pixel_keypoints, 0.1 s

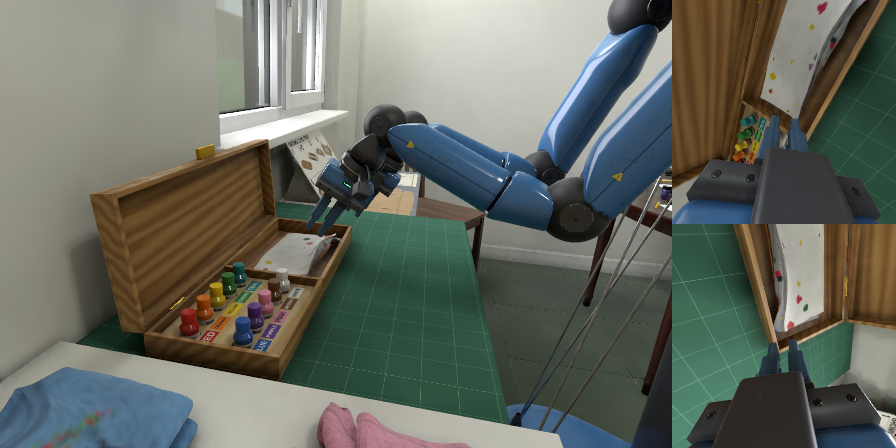R 45 -38 1014, -53 76 37, -82 -57 0, 15. L -36 3 812, -54 75 38, 84 52 16, 15. Base. Camera 391, 4 -94 -33

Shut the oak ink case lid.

R557409514534474513524465513 L512404488484486492469473486 B500500500
